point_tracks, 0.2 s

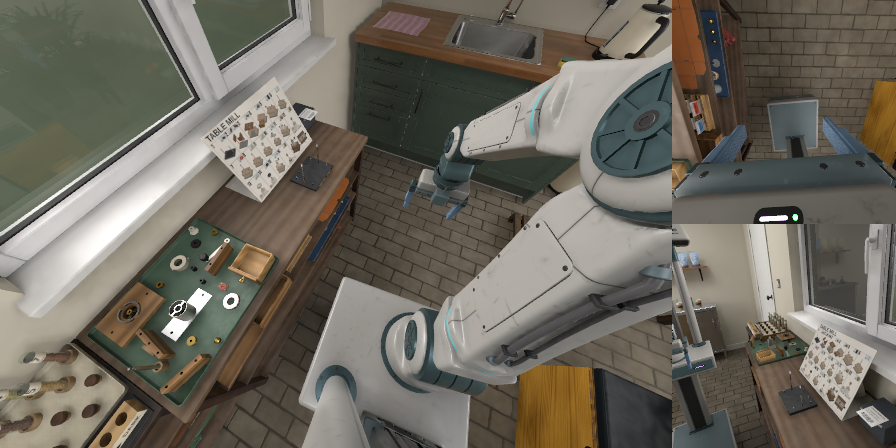R 259 -43 632, 0 50 87, 94 30 -18, 110. Base. Camera 754, 0 -50 -87
0: (445.1, 179.4, 0.528)
1: (404.1, 201.3, 0.643)
2: (450.6, 214.8, 0.620)
base: (0.000, 0.000, 0.000)

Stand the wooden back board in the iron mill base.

0: (444.6, 179.4, 0.528)
1: (403.8, 201.3, 0.643)
2: (450.3, 214.8, 0.620)
base: (0.010, 0.000, 0.070)
